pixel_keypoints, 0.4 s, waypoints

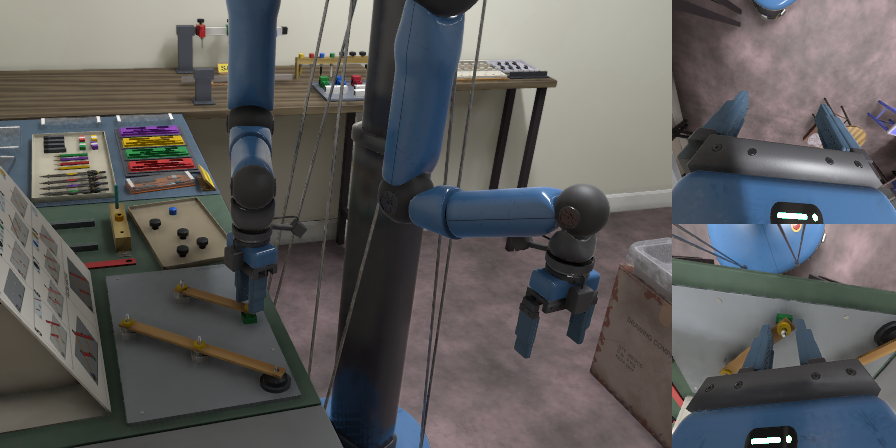R -155 137 1374, -8 89 45, 60 40 -69, 33. L 331 179 1178, -7 89 45, 90 -14 42, 94. Base. Camera 1604, 7 -89 -45

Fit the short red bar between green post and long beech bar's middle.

R391492511382571510400589512 L728572500 B500500500
